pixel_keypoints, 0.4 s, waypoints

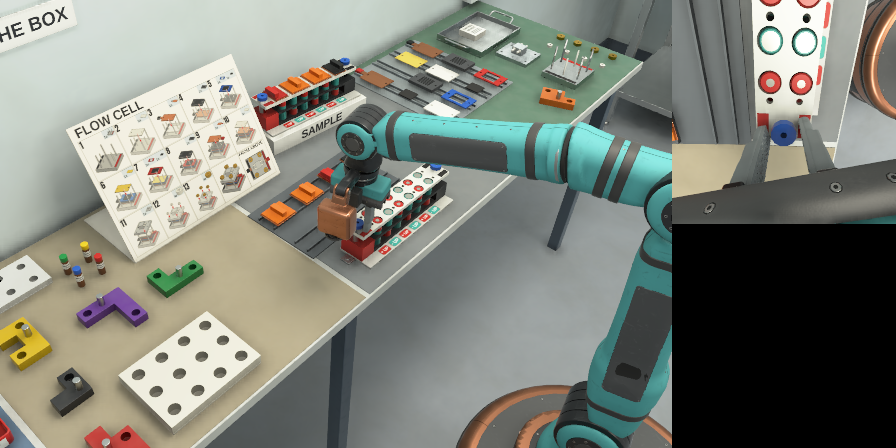R 45 -4 1386, -3 73 68, 89 32 -31, 33. Camera 1030, 3 -73 -68

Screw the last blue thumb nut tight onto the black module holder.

R524428500509501487531490512
